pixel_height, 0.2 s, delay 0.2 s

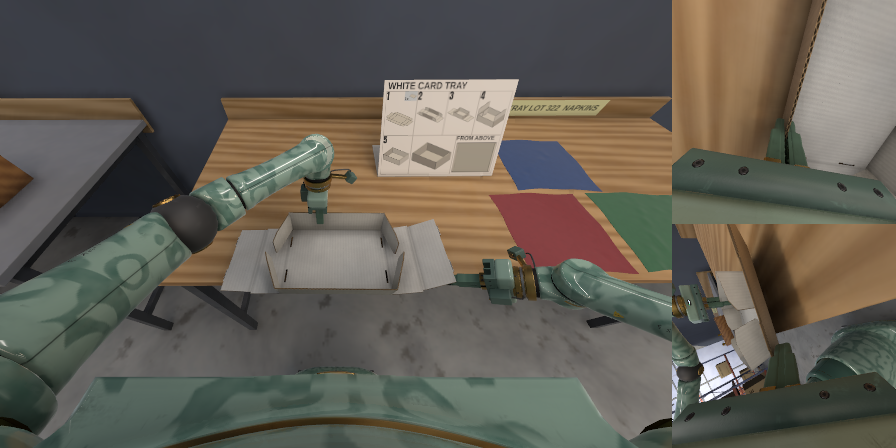R 272 512 203, -79 56 26, 53 83 -16, 0. L -46 520 393, -1 99 -13, -1 -13 -99, 2. Base. Head 0 54. Camera 571, 0 81 58, 100 0 0

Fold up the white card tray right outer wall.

R429262071501485506500 L319218050500500500498 B500500500
